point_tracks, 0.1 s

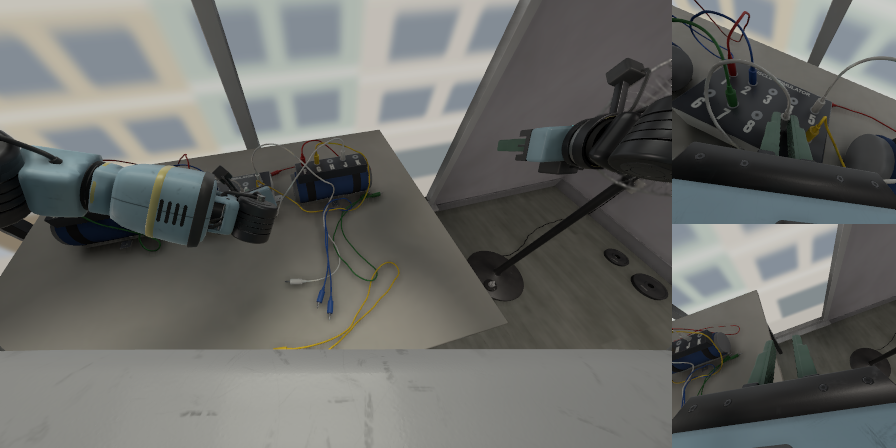R 344 -153 434, -7 -31 95, 100 -7 5, 25. L -238 -76 583, -43 -33 84, 87 -41 29, 11. Base. Head 0 54. Camera 1304, 0 -59 -81
0: (580.9, 141.9, 0.320)
1: (501.3, 144.6, 0.433)
2: (523.4, 143.3, 0.435)
10: (248.3, 205.9, 0.482)
11: (249.3, 191.7, 0.587)
12: (237.5, 196.2, 0.578)
base: (0.000, 0.000, 0.000)
head: (-0.001, 0.944)

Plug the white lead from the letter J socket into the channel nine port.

0: (574.4, 141.7, 0.321)
1: (498.5, 144.8, 0.434)
2: (517.2, 143.9, 0.436)
10: (248.1, 205.8, 0.481)
11: (251.1, 190.4, 0.587)
12: (235.1, 196.5, 0.575)
